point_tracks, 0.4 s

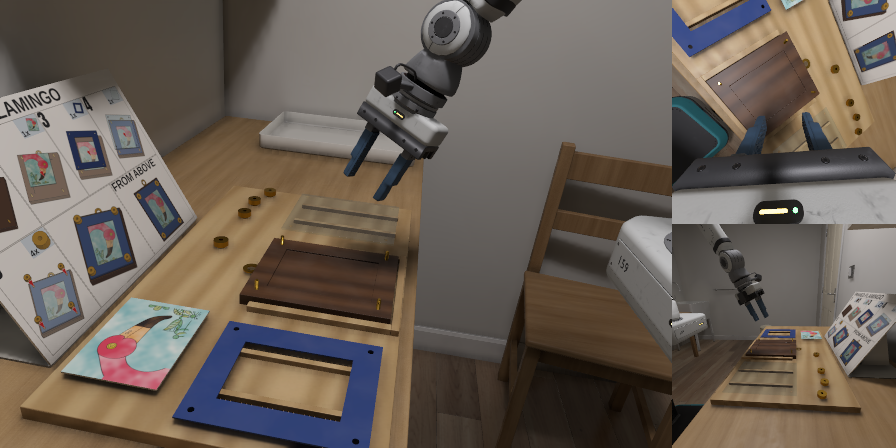R 44 -63 736, -47 78 42, -70 -62 36, 48. Camera 444, 8 -90 -44
0: (411.1, 105.6, 0.686)
1: (383.7, 193.3, 0.724)
2: (349.2, 165.2, 0.748)

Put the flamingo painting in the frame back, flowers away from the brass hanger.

0: (361.2, 153.2, 0.628)
1: (324.1, 239.3, 0.675)
2: (286.9, 204.0, 0.682)
